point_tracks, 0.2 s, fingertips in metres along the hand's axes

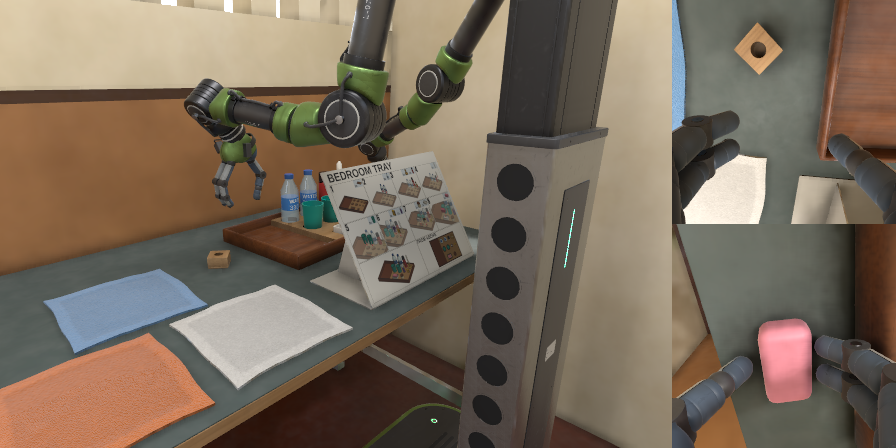R 148 -77 1605, -11 95 30, -72 14 -68, 46, tips 0 -32 146, 12 31 147, -12 32 147. L -227 -65 1059, 0 95 31, 70 -22 68, 66, tips 0 42 145, 12 -41 146, -12 -41 146. Base. Camera 448, 0 -95 -31
0: (379.7, 169.7, 1.569)
1: (381.2, 201.0, 1.627)
2: (369.2, 202.9, 1.582)
3 thumb: (0.000, -0.032, 0.146)
4 index: (0.012, 0.031, 0.147)
5 middle: (-0.012, 0.032, 0.147)
10: (237.6, 146.1, 1.022)
11: (255.7, 192.9, 1.088)
12: (225.6, 199.4, 1.029)
13 thumb: (0.000, 0.042, 0.145)
14 index: (0.012, -0.041, 0.146)
15 middle: (-0.012, -0.041, 0.146)
base: (0.000, 0.000, 0.000)

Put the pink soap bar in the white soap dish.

0: (379.7, 169.6, 1.569)
1: (380.3, 201.1, 1.624)
2: (370.1, 202.7, 1.585)
3 thumb: (0.000, -0.027, 0.146)
4 index: (0.012, 0.026, 0.147)
5 middle: (-0.012, 0.027, 0.147)
10: (237.6, 146.1, 1.021)
11: (255.8, 192.9, 1.088)
12: (225.6, 199.4, 1.029)
13 thumb: (0.000, 0.042, 0.146)
